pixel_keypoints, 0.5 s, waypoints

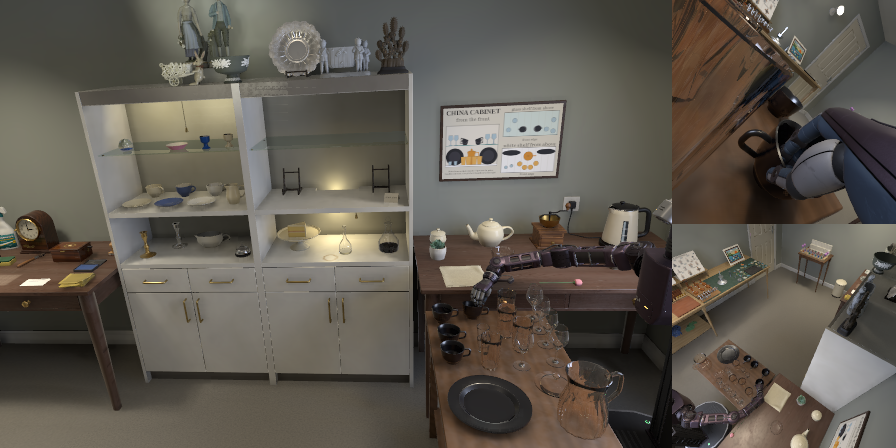R 623 349 2003, -22 97 8, -68 -9 -73, 0, tips 15 36 104, 17 49 105, 4 43 104, -10 41 102, -24 44 92. Base. Camera 1790, -6 -94 -35

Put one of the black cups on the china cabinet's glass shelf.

R650561490645601490643601490t500525486i500482492m500493496r500498499l501497499 B500500500
